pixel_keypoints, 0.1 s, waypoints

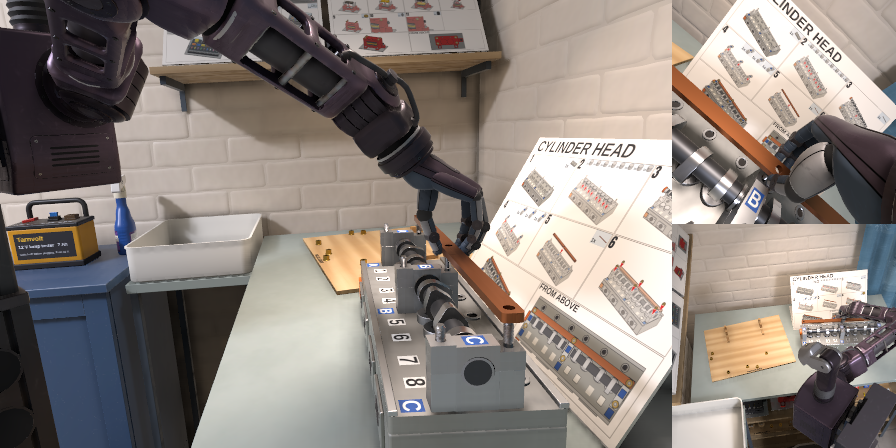R 139 25 531, 8 96 25, 100 -9 4, 13, tips 13 25 104, 18 51 106, 3 50 106, -11 50 102, -23 46 91. Base. Camera 294, -5 -98 -21

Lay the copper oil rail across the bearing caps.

R611395504604543504620541503t500517494i500489496m500494498r501498499l500500500 B500500500
